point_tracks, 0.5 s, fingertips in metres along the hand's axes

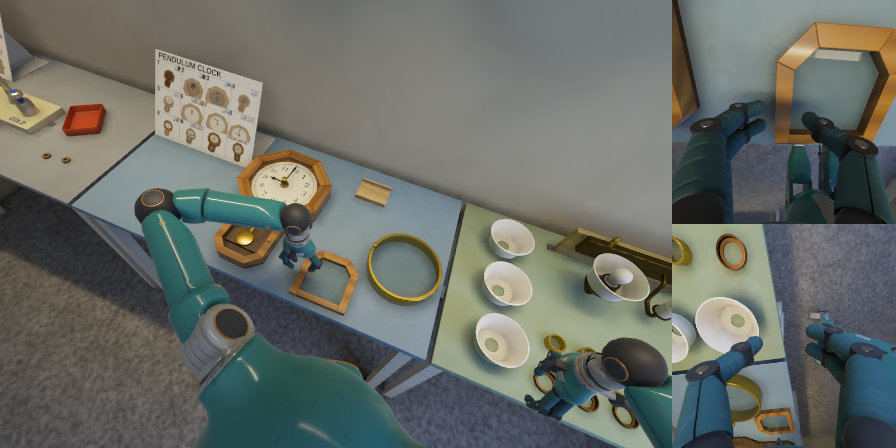R 424 339 662, -7 57 82, -47 71 -53, 47, tips 0 -33 145, 12 32 146, -12 32 146. L -101 121 932, -3 57 82, 93 31 -19, 40, tips 0 29 145, 12 -28 147, -12 -28 147. Base. Camera 907, 7 -56 -82
0: (577.9, 375.3, 0.564)
1: (539.7, 369.8, 0.680)
2: (535.4, 401.3, 0.644)
3 thumb: (0.000, -0.033, 0.145)
4 index: (0.012, 0.032, 0.146)
5 middle: (-0.012, 0.032, 0.146)
10: (298.0, 242.9, 0.833)
11: (310.1, 267.5, 0.926)
12: (291.7, 260.7, 0.937)
13 thumb: (0.000, 0.029, 0.145)
14 index: (0.012, -0.028, 0.147)
15 middle: (-0.012, -0.028, 0.147)
base: (0.000, 0.000, 0.000)

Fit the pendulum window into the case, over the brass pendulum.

0: (577.6, 375.4, 0.564)
1: (539.4, 369.8, 0.680)
2: (535.2, 401.3, 0.645)
3 thumb: (0.000, -0.032, 0.145)
4 index: (0.012, 0.031, 0.146)
10: (298.9, 243.7, 0.835)
11: (311.4, 268.5, 0.927)
12: (292.5, 261.7, 0.939)
13 thumb: (0.000, 0.030, 0.145)
14 index: (0.012, -0.029, 0.147)
15 middle: (-0.012, -0.029, 0.147)
